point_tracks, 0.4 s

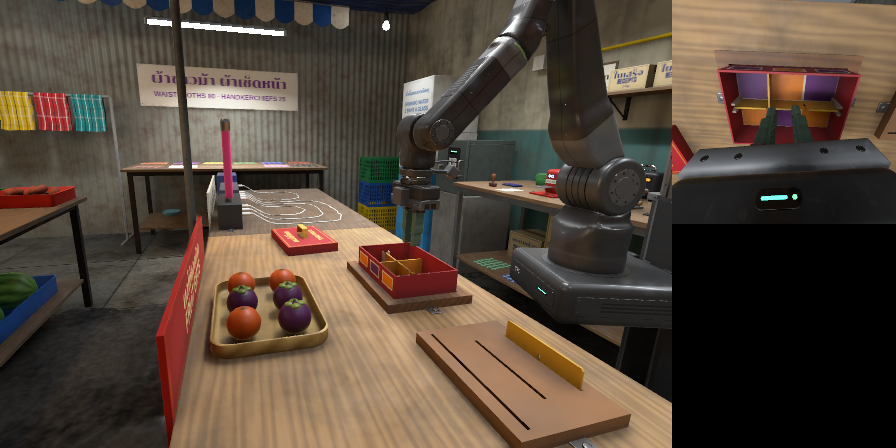R 164 32 793, -2 97 24, 39 23 -89, 20. Base. Camera 316, 1 -97 -24
0: (414.4, 182.6, 0.765)
1: (405.3, 235.3, 0.811)
2: (415.9, 240.1, 0.775)
base: (0.000, 0.000, 0.000)

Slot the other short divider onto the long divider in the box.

0: (433.3, 182.5, 0.704)
1: (419.5, 239.6, 0.749)
2: (438.6, 244.7, 0.715)
